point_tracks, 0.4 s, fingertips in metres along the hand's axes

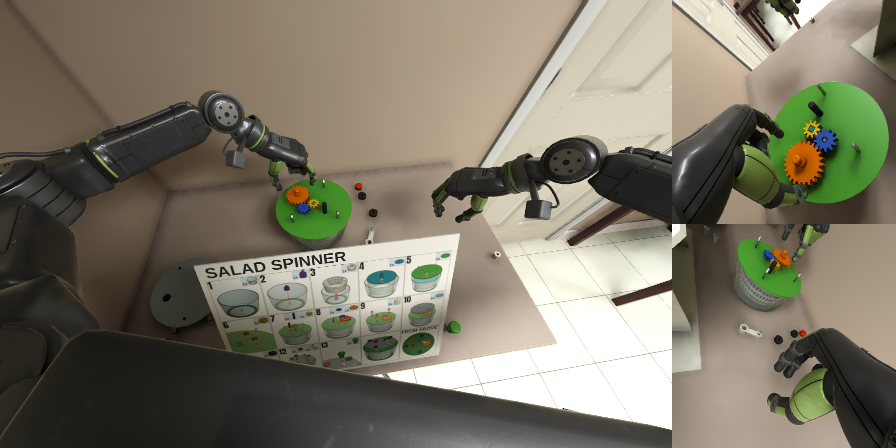R 257 -23 554, 0 56 83, -85 -43 29, 27, tips 15 26 124, 24 67 126, 7 67 126, -10 40 66, -21 39 59. L -101 -100 610, 0 54 84, -98 16 -10, 45, tips 17 -7 125, 14 -89 126, 7 -45 63, -10 -43 56, -22 -42 51. Base. Head 9 56. Camera 608, 0 -56 -83
0: (474.6, 174.2, 0.454)
1: (459.7, 217.3, 0.547)
2: (439.2, 208.5, 0.560)
3 thumb: (0.015, 0.026, 0.124)
4 index: (0.024, 0.067, 0.126)
5 middle: (0.007, 0.067, 0.126)
6 ring: (-0.010, 0.040, 0.066)
7 little: (-0.021, 0.039, 0.059)
10: (286.1, 143.0, 0.509)
11: (281.0, 184.5, 0.607)
12: (307.2, 180.8, 0.613)
13 thumb: (0.017, -0.007, 0.125)
14 index: (0.014, -0.089, 0.126)
15 middle: (0.007, -0.045, 0.063)
16 ring: (-0.010, -0.043, 0.056)
17 little: (-0.022, -0.042, 0.051)
base: (0.000, 0.000, 0.000)
head: (0.150, 0.978)

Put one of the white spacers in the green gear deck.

0: (509.8, 191.3, 0.478)
1: (489.9, 230.0, 0.570)
2: (469.5, 220.9, 0.584)
4 index: (0.023, 0.068, 0.126)
7 little: (-0.021, 0.039, 0.060)
10: (283.5, 109.6, 0.512)
11: (278.4, 156.5, 0.609)
12: (305.1, 152.7, 0.616)
13 thumb: (0.015, -0.004, 0.125)
14 index: (0.015, -0.088, 0.126)
15 middle: (0.007, -0.044, 0.072)
16 ring: (-0.010, -0.041, 0.064)
17 little: (-0.021, -0.039, 0.057)
